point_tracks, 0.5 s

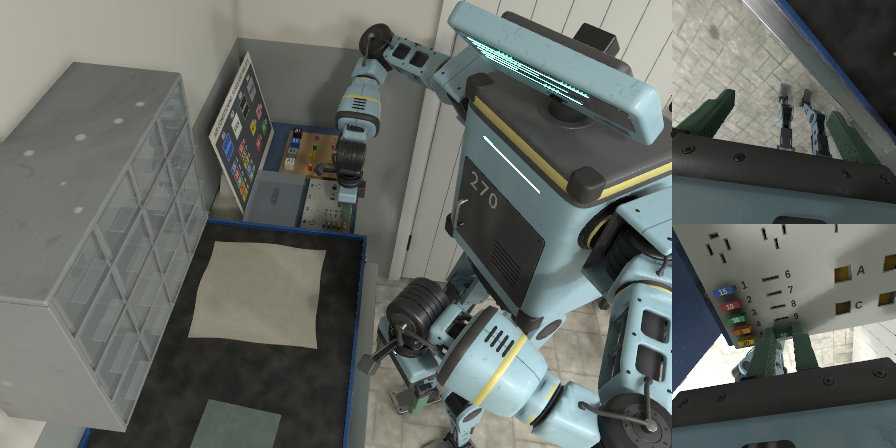R 30 -32 1489, -4 69 73, 11 -72 69, 20. L 109 265 920, -5 68 73, -41 -68 61, 110. Base. Camera 1098, 5 -68 -73
0: (348.1, 179.9, 1.402)
1: (344.8, 216.8, 1.475)
2: (346.2, 206.7, 1.503)
10: (407.7, 339.5, 0.832)
11: (380.3, 344.8, 0.959)
12: (416.1, 409.0, 0.880)
base: (0.000, 0.000, 0.000)

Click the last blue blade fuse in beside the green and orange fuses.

0: (348.5, 175.4, 1.395)
1: (345.0, 213.6, 1.466)
2: (346.6, 201.6, 1.498)
10: (407.7, 339.6, 0.832)
11: (380.4, 344.8, 0.960)
12: (416.2, 409.0, 0.880)
